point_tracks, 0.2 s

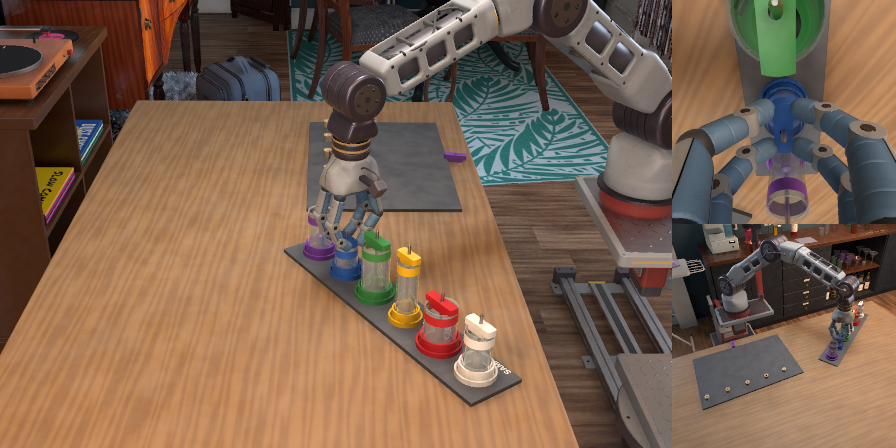R 19 20 1405, -3 87 50, -83 25 -49, 11, tips 18 -14 146, 18 13 146, -18 13 146, -18 -13 146. Base. Camera 772, 1 -88 -48
0: (349.1, 169.2, 1.345)
1: (354.0, 232.5, 1.412)
2: (338.5, 237.4, 1.397)
3: (0.018, -0.014, 0.146)
4: (0.018, 0.013, 0.146)
5: (-0.018, 0.013, 0.146)
6: (-0.018, -0.013, 0.146)
base: (0.000, 0.000, 0.000)

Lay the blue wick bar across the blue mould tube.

0: (349.1, 170.0, 1.346)
1: (351.3, 234.1, 1.410)
2: (341.2, 237.2, 1.400)
3: (0.018, -0.011, 0.145)
4: (0.018, 0.008, 0.145)
5: (-0.018, 0.009, 0.145)
6: (-0.018, -0.008, 0.145)
